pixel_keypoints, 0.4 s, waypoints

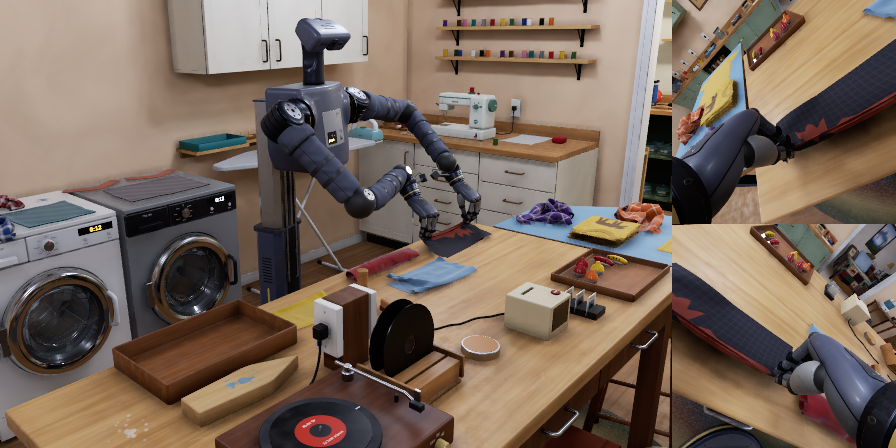R 309 38 2142, 1 95 31, 72 20 -66, 0, tips 14 41 125, 22 50 126, 2 49 126, -13 47 122, -27 49 109. L 474 -16 2304, 2 95 31, -74 -19 64, 0, tips 17 -42 126, 23 -54 127, 5 -49 126, -13 -47 122, -28 -49 109. Base. Camera 734, -2 -95 -30

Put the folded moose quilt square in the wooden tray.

R602423472599475472604477471t505536481i497479490m503491495r500501500l499500500 L641405475638454474643456474t503460479i495525488m500512494r500499500l500499500 B500500500
